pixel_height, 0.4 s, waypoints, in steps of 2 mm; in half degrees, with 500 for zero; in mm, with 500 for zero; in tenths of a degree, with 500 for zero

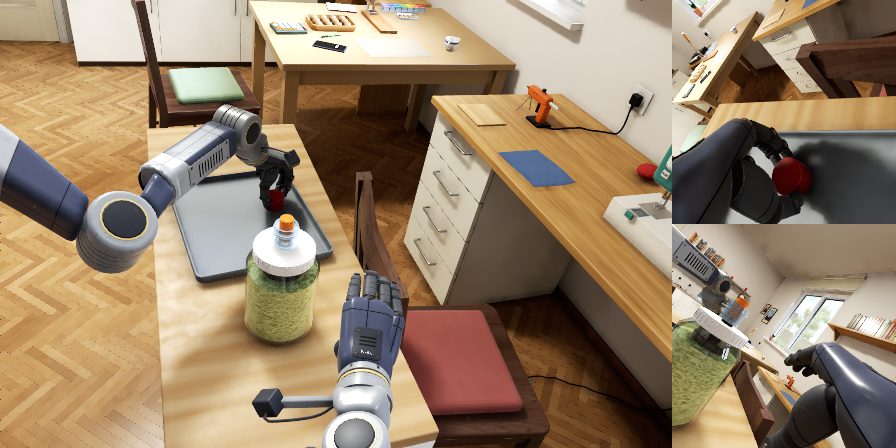R 94 557 497, 8 68 73, 7 -73 68, 96, tips 15 -12 123, 21 106 124, 4 106 125, -13 107 122, -28 104 102. L -51 670 931, 0 100 1, -48 0 -88, 36, tips 15 -21 124, 24 -72 125, 6 -71 125, -10 -40 64, -21 -39 58. Base. Camera 1581, 8 62 78, 99 -12 0

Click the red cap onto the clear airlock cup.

R353320512 L274180475499500500485t503472492i498515497m500514496r500500496l501499497 B500500500
